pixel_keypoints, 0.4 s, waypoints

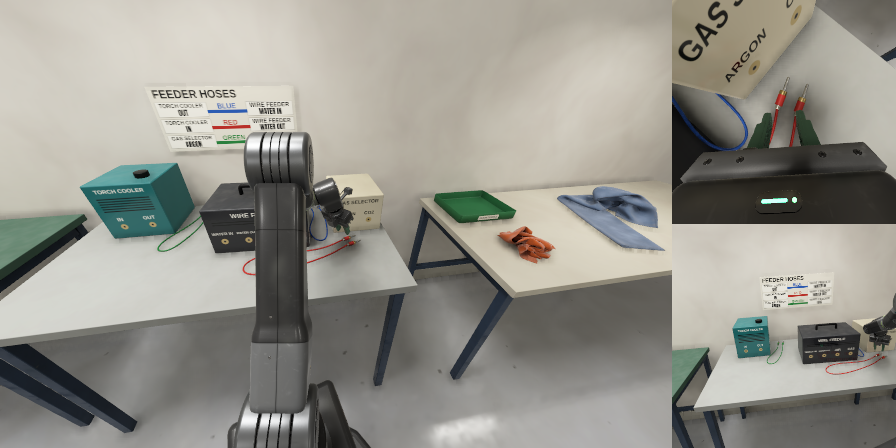R 28 22 908, 25 57 78, 80 33 -50, 34. Base. Camera 600, 0 -83 -55

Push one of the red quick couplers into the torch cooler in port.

R502478517504501516514508516 B500500500
